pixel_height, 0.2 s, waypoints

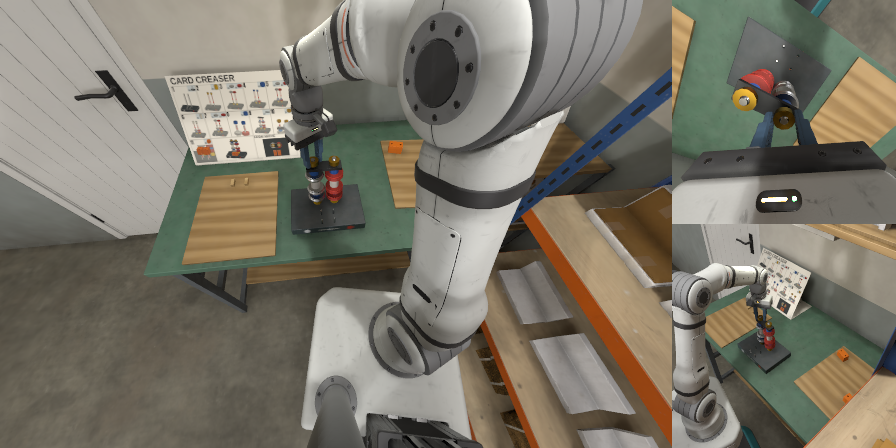R -63 426 470, 0 100 -1, -77 0 -64, 29. Base. Camera 646, 0 85 53, 100 0 0

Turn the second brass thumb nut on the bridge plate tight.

R312159220500555499472 B500500500
